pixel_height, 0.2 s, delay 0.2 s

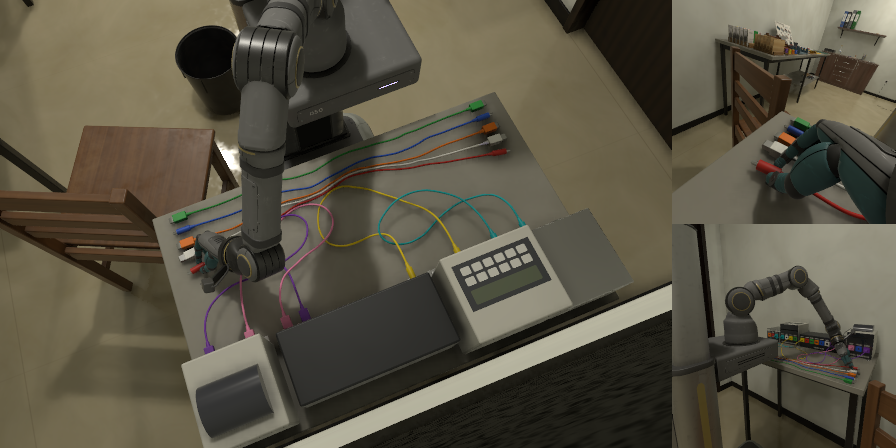R -312 955 276, -46 85 -27, -50 0 87, 2, tips 13 29 104, 13 48 105, 6 38 53. Base. Camera 974, -5 94 35, 100 5 0

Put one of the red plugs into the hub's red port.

R192249033500509500499t500504499i500496499m500499503 B500500500
